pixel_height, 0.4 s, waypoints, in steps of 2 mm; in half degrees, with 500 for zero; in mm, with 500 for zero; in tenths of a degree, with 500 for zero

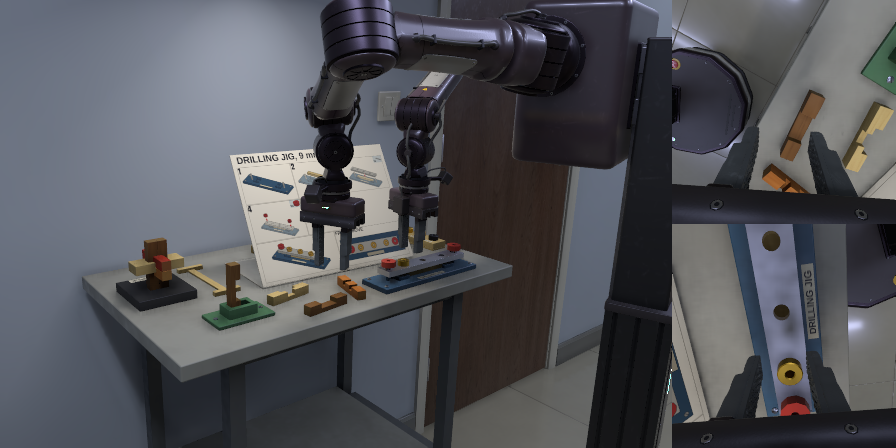R 173 392 1298, 0 100 0, 58 0 -81, 37. L -1 361 1084, 1 100 0, -89 0 46, 42. Base. Camera 1322, 1 26 97, 100 -2 0

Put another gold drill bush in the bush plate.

R434221473500542501500 L331259481500500500500 B500500500
